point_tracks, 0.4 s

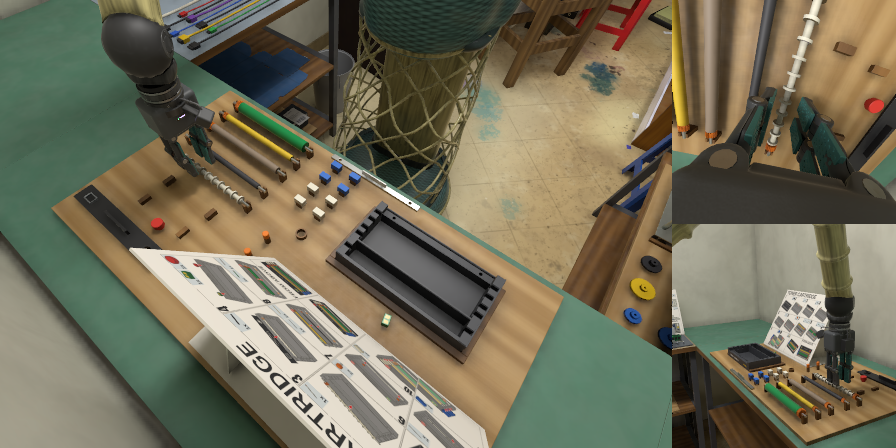R -279 -131 680, -1 52 85, -63 65 -41, 30. Camera 585, 1 -52 -85
0: (169.2, 107.2, 0.578)
1: (203.6, 149.3, 0.690)
2: (183.0, 164.0, 0.669)

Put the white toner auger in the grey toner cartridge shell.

0: (173.8, 115.7, 0.591)
1: (206.8, 155.7, 0.703)
2: (186.7, 170.3, 0.682)
